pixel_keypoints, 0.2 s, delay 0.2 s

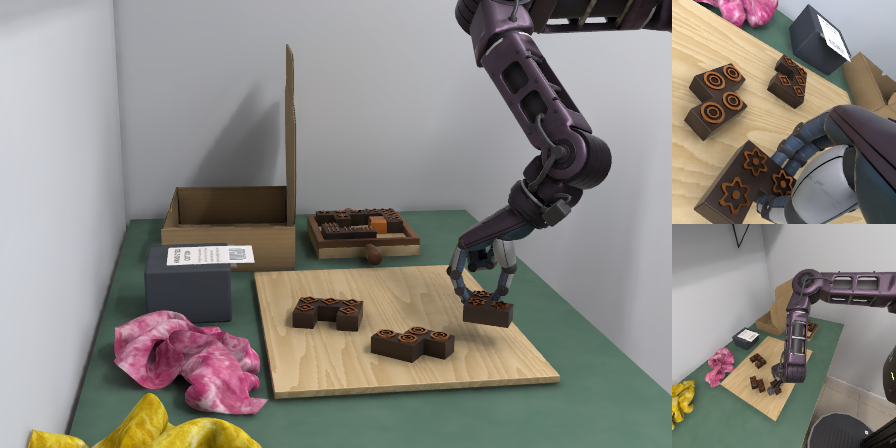R 179 87 1102, -1 96 27, -93 -11 35, 22, tips 13 22 104, 20 57 105, 5 57 105, -8 33 51, -17 33 46. Base. Camera 1224, 1 -96 -27

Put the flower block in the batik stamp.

R631380535638520539616519528t501517495i499493498m500491497r500500497l500500498 B500500500
